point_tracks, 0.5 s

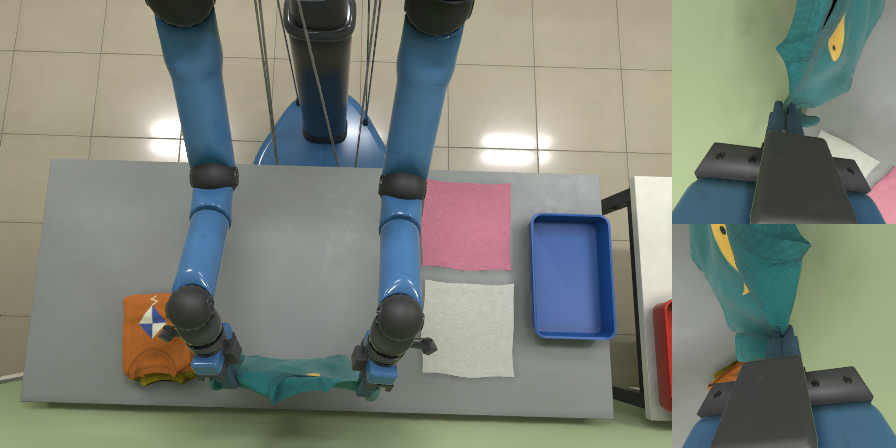R -207 306 1009, 17 74 65, -10 67 -74, 4. L 55 314 989, -22 72 65, -4 -68 74, 6. Base. Camera 1452, 1 -17 -99
0: (209.3, 343.0, 0.932)
1: (230.8, 373.7, 1.018)
2: (227.7, 384.8, 1.001)
10: (381.2, 351.7, 0.910)
11: (363.0, 380.7, 0.998)
12: (364.1, 392.9, 0.979)
base: (0.000, 0.000, 0.000)

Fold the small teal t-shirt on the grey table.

0: (210.7, 342.6, 0.943)
1: (231.7, 373.3, 1.029)
2: (229.2, 382.3, 1.015)
10: (380.5, 350.3, 0.922)
11: (362.7, 379.2, 1.010)
12: (363.6, 390.5, 0.992)
